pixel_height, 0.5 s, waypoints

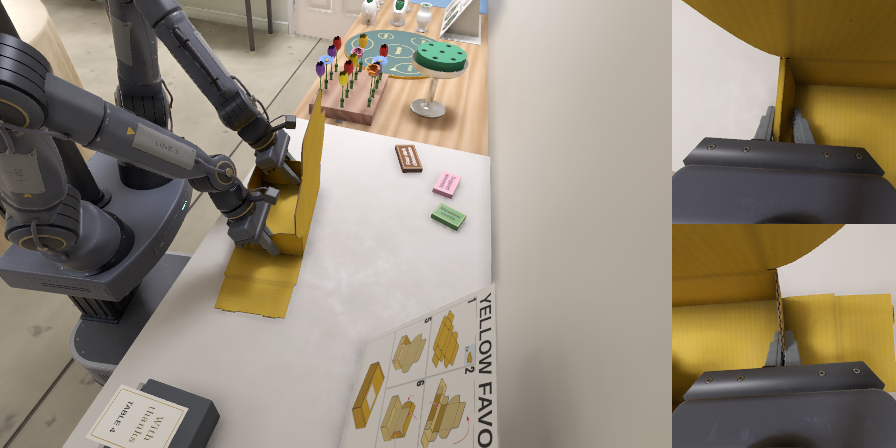R -100 667 543, 46 89 -4, -12 1 -99, 3. L -66 644 769, 55 83 6, -12 16 -98, 25. Base. Camera 686, 4 73 68, 100 -6 0

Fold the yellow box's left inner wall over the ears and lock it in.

R273247018500500500497 L295174041501500500499 B500500500
